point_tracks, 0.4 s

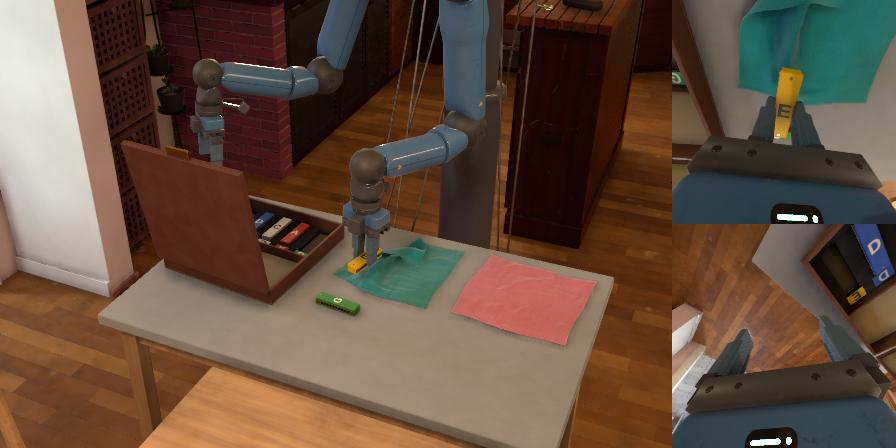R -322 -171 2131, -5 87 49, 41 47 -78, 94. L 65 70 1845, 0 85 52, 79 33 -53, 25. Base. Camera 1875, -2 -86 -52
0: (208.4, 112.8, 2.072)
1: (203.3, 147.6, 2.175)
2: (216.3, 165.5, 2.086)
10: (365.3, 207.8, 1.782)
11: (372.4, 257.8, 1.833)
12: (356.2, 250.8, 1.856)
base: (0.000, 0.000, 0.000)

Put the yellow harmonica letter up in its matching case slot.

0: (208.3, 112.8, 2.072)
1: (203.2, 147.7, 2.175)
2: (216.2, 165.6, 2.086)
10: (331.2, 191.9, 1.839)
11: (332.6, 238.7, 1.898)
12: (325.5, 235.5, 1.908)
